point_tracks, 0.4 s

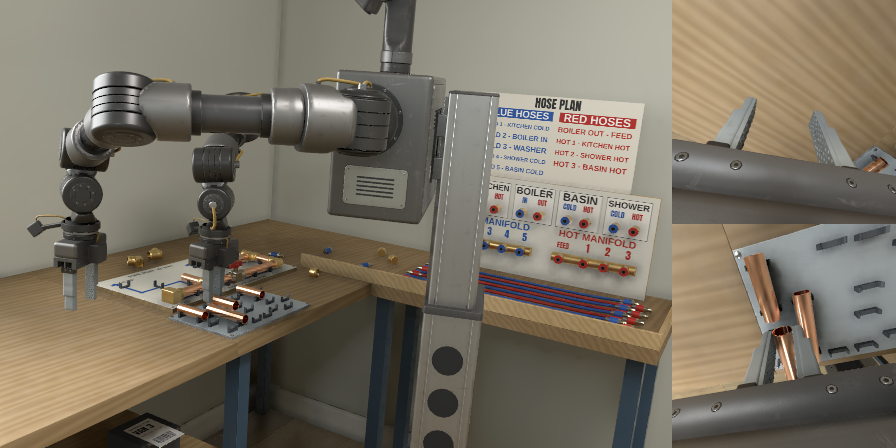R -269 155 1538, -7 98 21, 53 -14 84, 20. L -489 143 1351, -7 98 21, 19 -19 96, 60. Base. Camera 542, 7 -98 -20
0: (213.9, 240.5, 1.513)
1: (205.6, 296.0, 1.521)
2: (218.0, 291.9, 1.555)
10: (80.1, 236.5, 1.327)
11: (91.2, 291.4, 1.390)
12: (68.6, 303.5, 1.313)
base: (0.000, 0.000, 0.000)

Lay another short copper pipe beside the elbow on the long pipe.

0: (206.4, 229.1, 1.600)
1: (201.8, 280.7, 1.617)
2: (207.7, 278.9, 1.634)
10: (80.0, 236.5, 1.328)
11: (91.2, 291.4, 1.391)
12: (68.6, 303.5, 1.313)
